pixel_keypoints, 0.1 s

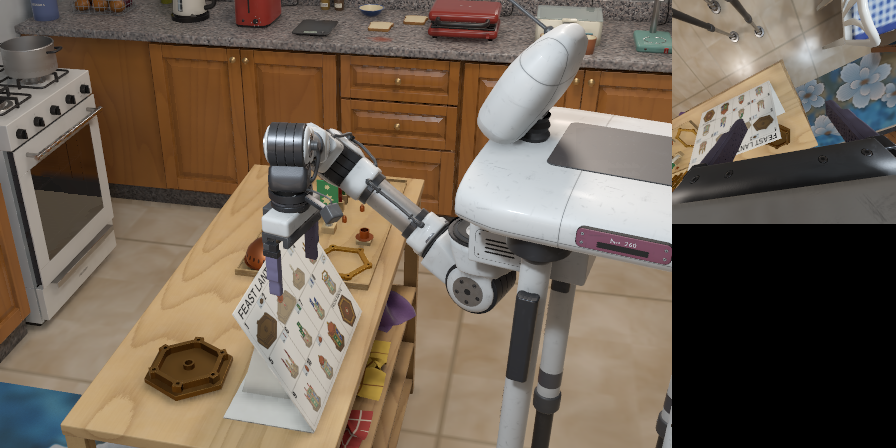R -68 74 1388, 2 87 49, -44 45 -78, 110. Base. Camera 1181, -2 -87 -49

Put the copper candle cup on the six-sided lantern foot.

B516460515
